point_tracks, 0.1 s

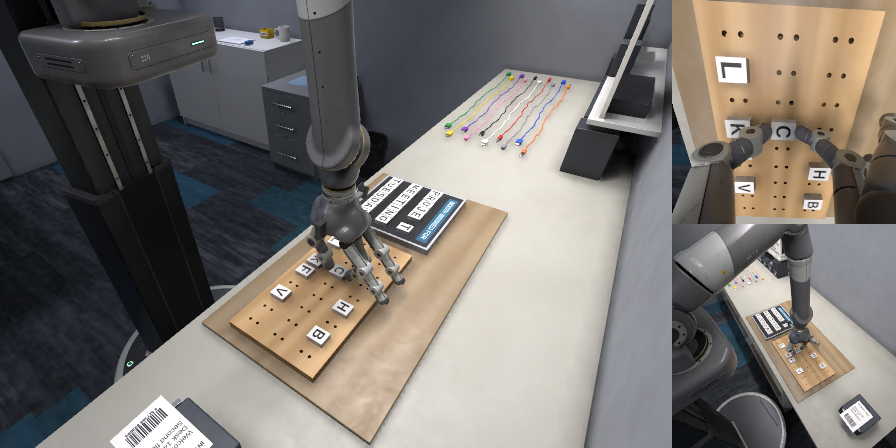R 8 89 782, 1 79 61, 81 35 -47, 29, tips 0 -28 176, 30 121 160, 0 25 178, -30 119 161. Camera 1373, -2 -80 -60
0: (338.1, 219.8, 0.709)
1: (329.2, 261.1, 0.794)
2: (348.5, 270.5, 0.771)
3: (0.000, -0.028, 0.176)
4: (0.030, 0.121, 0.160)
5: (0.000, 0.025, 0.178)
6: (-0.030, 0.119, 0.161)

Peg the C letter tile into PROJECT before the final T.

0: (338.4, 214.7, 0.704)
1: (332.2, 258.2, 0.785)
2: (345.8, 264.8, 0.769)
3: (0.000, -0.021, 0.174)
4: (0.030, 0.113, 0.166)
5: (0.000, 0.015, 0.175)
6: (-0.030, 0.111, 0.167)
